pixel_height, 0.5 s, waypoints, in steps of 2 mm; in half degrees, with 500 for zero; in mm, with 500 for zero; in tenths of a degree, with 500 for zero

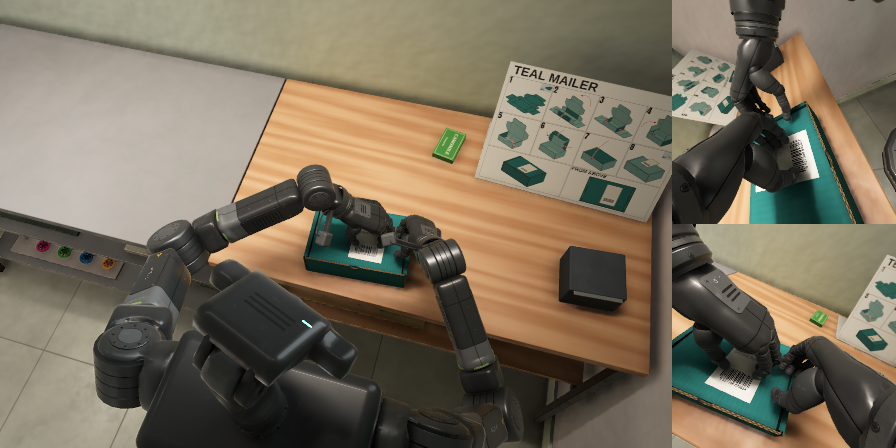R 102 1093 545, -35 93 9, 22 -1 98, 28, tips 15 26 124, 21 68 125, 4 68 125, -13 69 121, -28 71 110. L 33 1101 556, 1 100 -2, -100 1 4, 39, tips 15 -20 124, 21 -74 125, 4 -75 125, -13 -75 122, -27 -76 109. Base. Camera 1969, -3 88 48, 100 4 0

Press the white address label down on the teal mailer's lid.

R398245434498500501501t500500500m500499500r498512504l500500500 L365253431499500501501t500501500i500501500m500499501r500500500l500500500 B500500500
